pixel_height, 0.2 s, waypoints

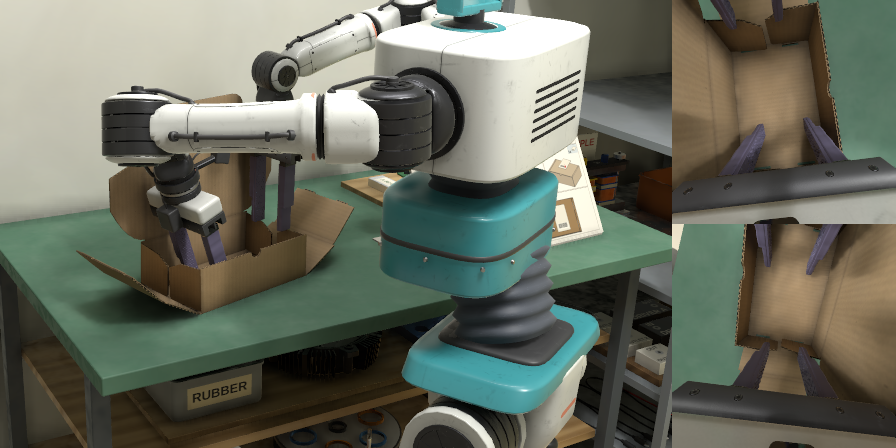R -87 625 1706, -1 100 1, -75 -1 66, 51. L -183 687 1578, 21 95 22, 74 -1 -68, 69. Base. Camera 707, 1 35 94, 100 -4 0

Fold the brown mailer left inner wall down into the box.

R270222074500500499499 L205252064499496501491 B500500500
